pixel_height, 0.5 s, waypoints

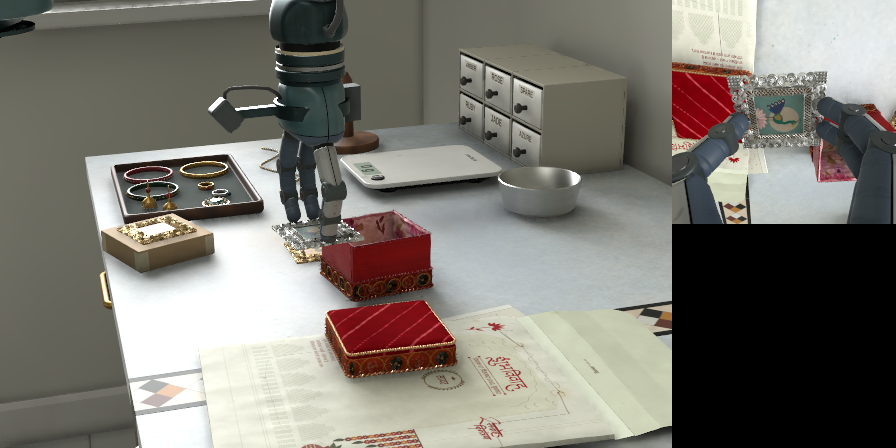R -28 309 920, -1 100 1, -37 -1 93, 48, tips 0 -33 122, 10 30 123, -10 30 123. Camera 416, -1 33 95, 100 3 0

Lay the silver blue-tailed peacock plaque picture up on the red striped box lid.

R379251095500518500485t500516496i500487497m500487497
